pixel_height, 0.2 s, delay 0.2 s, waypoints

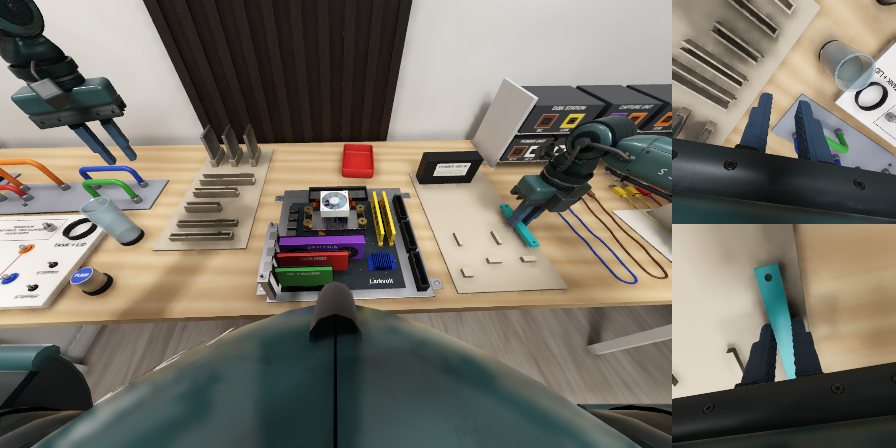R 431 399 345, 0 100 0, 100 0 6, 17. L -419 246 380, 0 100 0, -91 0 -42, 24. Base. Head 0 50. Camera 427, 0 77 64, 100 0 0

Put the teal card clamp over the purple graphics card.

R510215055500474500483 L119154182500500499500 B501500500 E498499
